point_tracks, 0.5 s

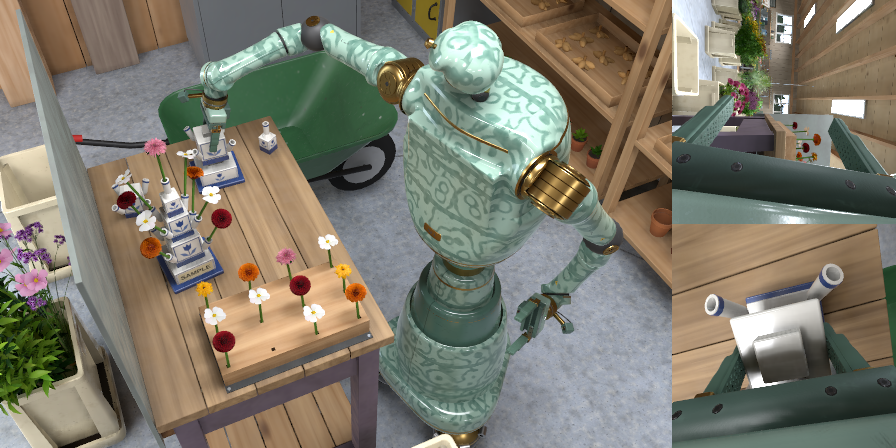R -363 -246 2002, -22 72 66, -34 -69 64, 78. L 464 284 1795, -68 44 -59, 1 -80 -60, 110. Base. Camera 2330, -3 -66 -75
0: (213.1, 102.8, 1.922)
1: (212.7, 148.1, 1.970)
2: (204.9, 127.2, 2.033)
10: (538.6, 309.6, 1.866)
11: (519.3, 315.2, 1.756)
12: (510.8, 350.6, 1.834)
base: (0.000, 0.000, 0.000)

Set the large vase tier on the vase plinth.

0: (213.1, 103.4, 1.923)
1: (212.2, 147.6, 1.974)
2: (205.2, 128.8, 2.030)
10: (538.8, 309.7, 1.866)
11: (519.6, 315.3, 1.756)
12: (511.0, 350.7, 1.834)
